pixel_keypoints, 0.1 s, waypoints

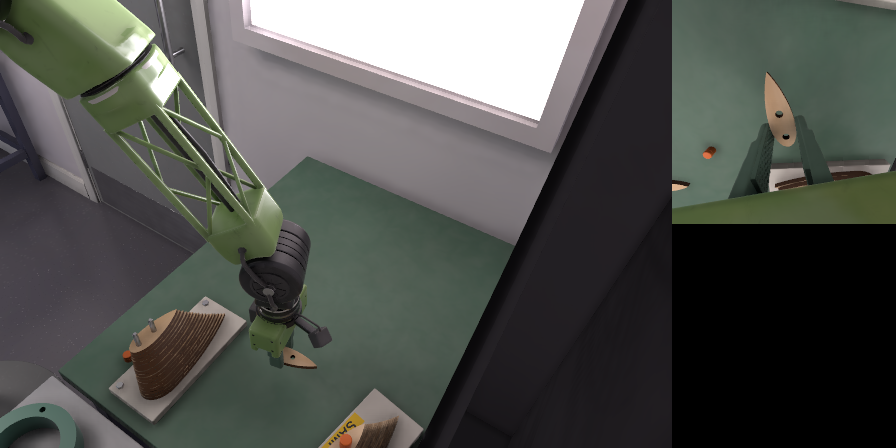R -92 224 875, -4 72 70, -36 64 -68, 28. Camera 827, 4 -71 -70

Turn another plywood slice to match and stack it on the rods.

R406606441413658447411692448
